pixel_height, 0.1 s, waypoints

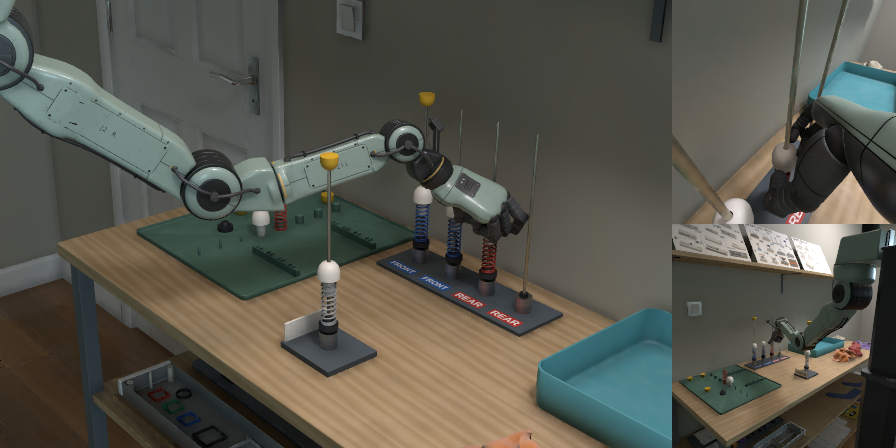R 294 805 1813, 27 86 43, 85 0 -53, 30, tips 22 22 129, 22 90 131, 8 52 89, -13 48 80. Base. Camera 947, 0 40 92, 100 -1 0

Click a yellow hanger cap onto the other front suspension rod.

R485230142500500500494t500505499i501495498m500500500r500500499 B500500500
